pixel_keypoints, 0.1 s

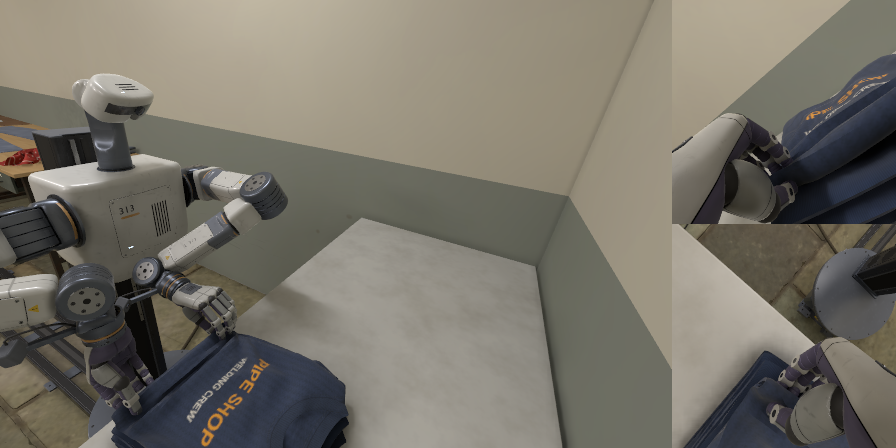R -345 314 520, 59 80 5, -69 47 55, 8, tips 18 39 123, 20 62 125, 4 61 124, -13 60 122, -28 62 109. L -263 248 683, 52 85 11, -75 39 54, 8, tips 13 -38 123, 21 -60 125, 4 -62 125, -13 -60 122, -28 -61 110. Base. Camera 615, 8 -90 -42

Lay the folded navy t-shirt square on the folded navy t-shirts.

R257689496305768486297774505t496485502i501507501m500507501r500508500l500508500 L354597497379665503390660491t502514502i500492501m500494501r500492500l501492500 B500500500
